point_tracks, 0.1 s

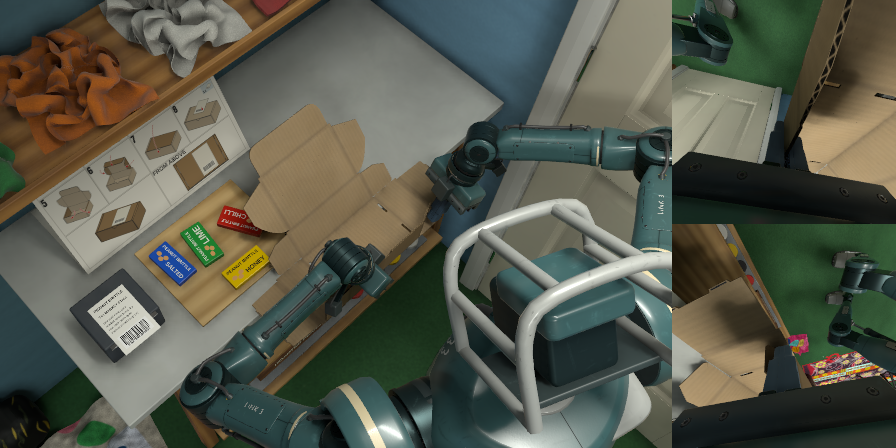R 198 -19 1519, -31 61 73, 56 74 -38, 0. L 71 95 1458, 27 17 95, -70 -64 31, 3. Base. Camera 1360, 3 -47 -88
0: (459.9, 174.2, 1.432)
1: (430.8, 209.9, 1.523)
2: (437.0, 217.2, 1.515)
10: (357.0, 265.7, 1.344)
11: (367.9, 268.8, 1.461)
12: (376.3, 276.7, 1.454)
base: (0.000, 0.000, 0.000)

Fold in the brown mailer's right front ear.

0: (443.5, 170.6, 1.435)
1: (415.4, 206.3, 1.526)
2: (421.5, 213.6, 1.519)
10: (356.9, 265.9, 1.344)
11: (368.7, 269.7, 1.461)
12: (376.1, 276.6, 1.455)
